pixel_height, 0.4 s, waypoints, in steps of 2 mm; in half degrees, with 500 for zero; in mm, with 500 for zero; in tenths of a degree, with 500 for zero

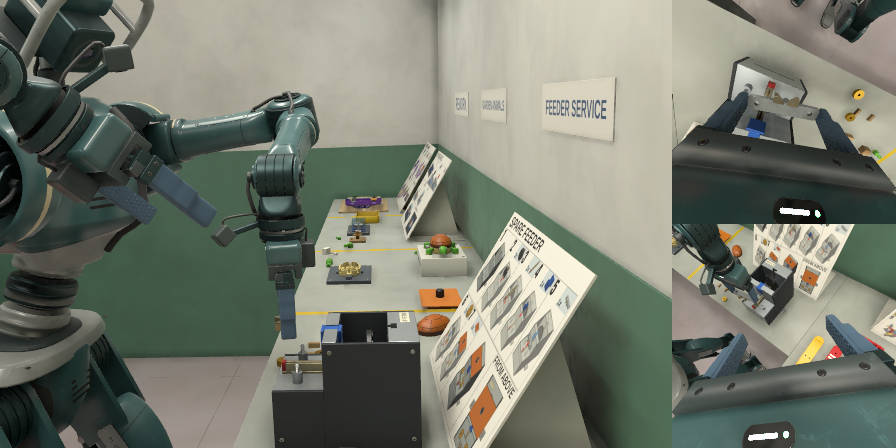R -172 102 659, 58 67 46, 68 -8 -73, 110. L -84 307 921, 1 100 1, -12 -1 99, 95. Base. Camera 1263, -1 18 98, 100 4 0

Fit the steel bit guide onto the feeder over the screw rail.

R169211580500500500500 L299334469500520500490 B500500500
